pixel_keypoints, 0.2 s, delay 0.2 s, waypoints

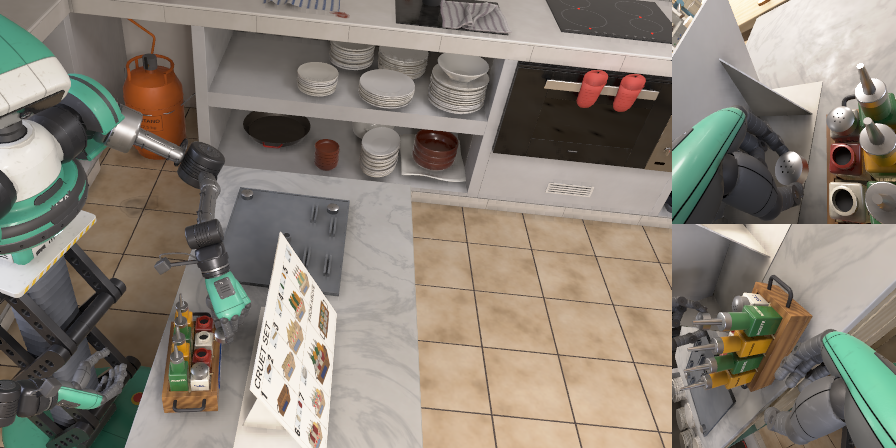R -454 280 1286, 30 -55 78, 56 76 33, 30, tips 15 24 125, 21 70 125, 4 69 125, -12 70 122, -28 72 109. L -241 232 1363, -9 74 66, -56 -59 59, 17, tips 15 -25 124, 16 -70 125, 6 -45 63, -10 -43 56, -22 -42 51. Base. Camera 1232, 9 -75 -66

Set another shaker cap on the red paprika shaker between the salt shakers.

R240773500267689500286719501t500500500m500500500r500500500l500499500 L362619487362670484369679491t501487497i501514497m500500500r500501500l501501501 B500500500
